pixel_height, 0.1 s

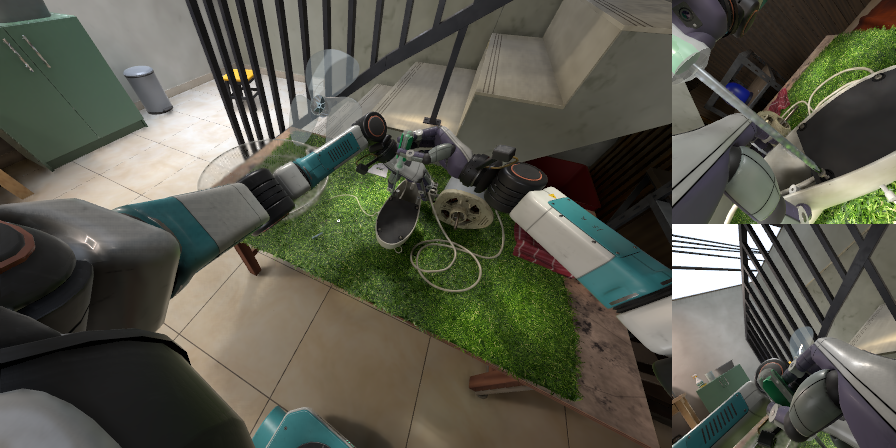R 146 269 441, -97 19 17, 12 -27 96, 13, tips 16 32 122, 21 61 123, 5 59 122, -12 60 119, -27 59 108. L 211 450 486, 24 97 8, -89 18 42, 71, tips 15 -6 122, 21 -96 121, 4 -88 123, -13 -86 120, -28 -88 105. Camera 544, 0 77 64, 100 0 0

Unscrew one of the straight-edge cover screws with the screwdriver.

R402148269497476495487t498524490i500484495m500498500r500496499 L407193093500500500485t503485499i500505501m500507500r500501500l500500500
